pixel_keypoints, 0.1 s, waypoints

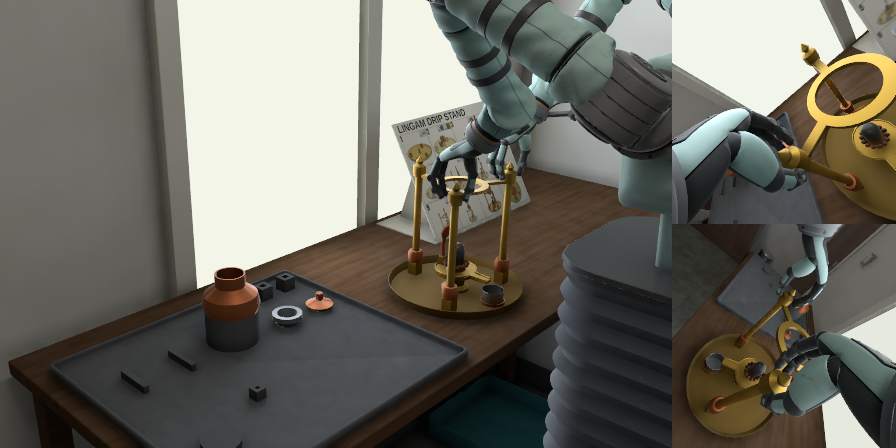R 346 -104 1525, 0 93 36, -91 15 -39, 32, tips 13 17 104, 20 62 105, 6 62 105. L 217 -56 1403, 0 93 36, 85 19 -50, 32, tips 12 -17 104, 20 -61 106, 5 -62 105. Base. Camera 698, 0 -93 -36

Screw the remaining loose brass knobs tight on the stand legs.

R677333500683418503661425497t499500500i500500500m500500500 L622359501630456505605452495t500500500i500501500m500501500 B500499500
